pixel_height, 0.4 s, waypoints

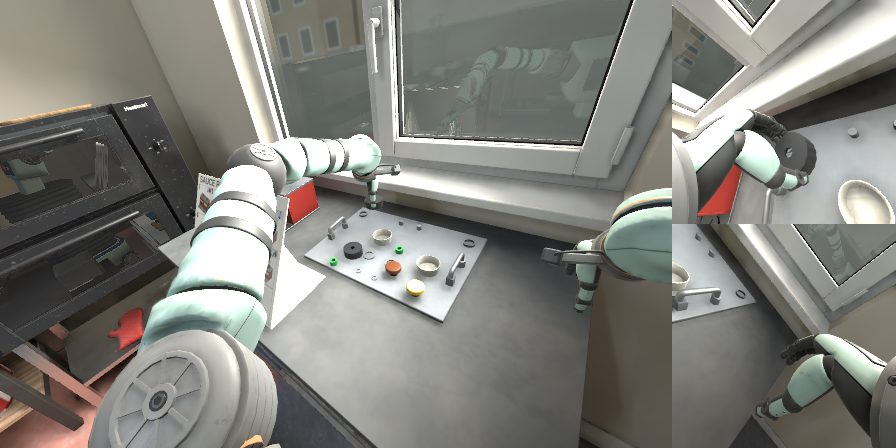R 331 375 294, 0 100 1, 53 0 85, 66, tips 12 0 104, 20 79 105, 5 78 105. L 49 382 694, 1 100 -1, -9 -1 -100, 47, tips 12 -8 104, 20 -68 105, 5 -67 105. Base. Head 54 26. Camera 497, -9 54 84, 99 17 0

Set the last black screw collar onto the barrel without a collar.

R481272103500454500500t500501500i500499500 L385167228500490500485t501481497i499511498m500509497 B500500500
